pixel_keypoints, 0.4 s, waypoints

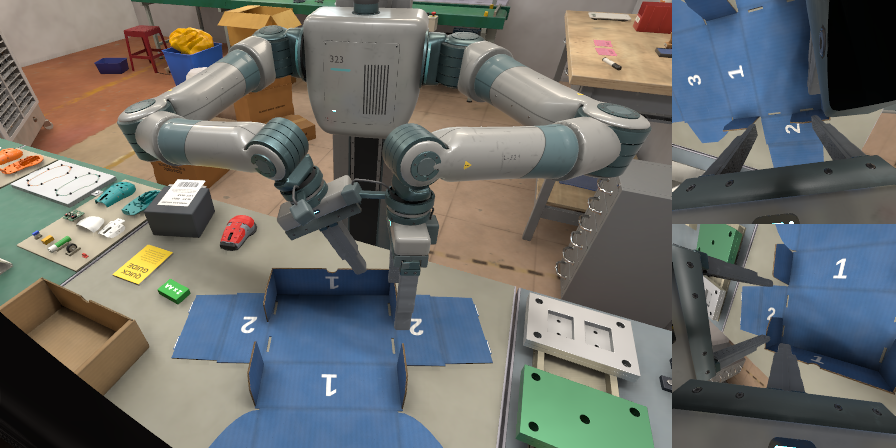R 41 73 675, 48 70 53, -88 36 33, 0. L 107 126 640, 1 84 54, 3 -54 84, 101. Base. Camera 595, -1 -78 -63

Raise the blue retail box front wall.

R490501558526562553515569555 L567521494559578488566647489 B500500500
